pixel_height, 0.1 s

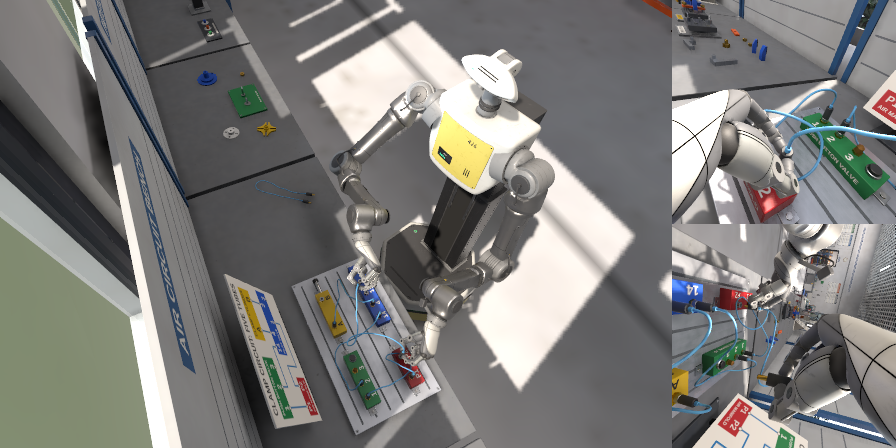R 71 1174 517, -50 51 -70, 80 -4 -60, 2, tips 18 38 122, 20 63 124, 7 49 67, -11 47 60. L 221 1310 343, -71 70 -10, -15 -1 99, 1, tips 18 -40 122, 18 -65 124, 7 -48 67, -11 -46 60. Base. Camera 1406, 0 84 54, 100 0 0

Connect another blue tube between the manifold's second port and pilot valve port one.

R356286232500500500498t500513495i501488494m500500500r500500500 L401352096500500500499t502486494i502511495m500500499r500500499 B500500500
